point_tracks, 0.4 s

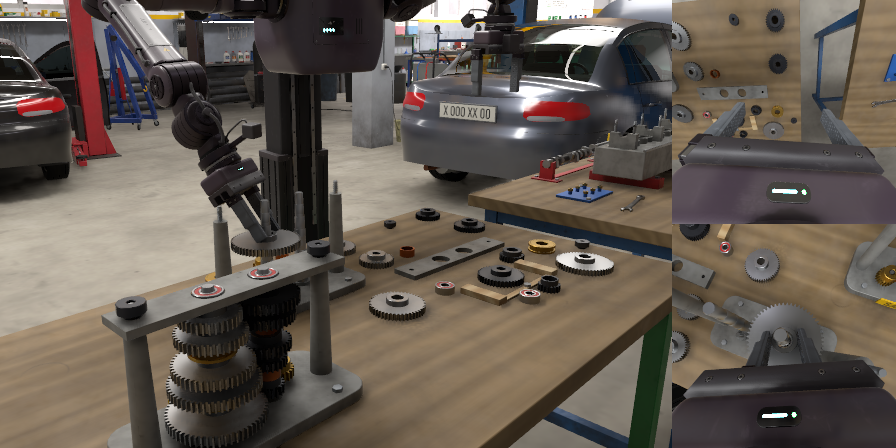R -118 10 1036, 54 84 4, -36 27 -89, 37. L 353 -299 1366, 1 96 29, 83 -17 54, 110. Base. Camera 439, -1 -96 -29
0: (224.9, 168.5, 1.031)
1: (272.0, 224.4, 1.061)
2: (256.2, 234.1, 1.010)
10: (498.5, 30.2, 1.332)
11: (514.8, 85.6, 1.401)
12: (474.2, 88.9, 1.331)
base: (0.000, 0.000, 0.000)

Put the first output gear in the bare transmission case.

0: (226.3, 195.6, 1.045)
1: (267.8, 253.4, 1.059)
2: (262.4, 257.2, 1.041)
10: (498.6, 30.2, 1.332)
11: (514.8, 85.6, 1.402)
12: (474.2, 88.8, 1.332)
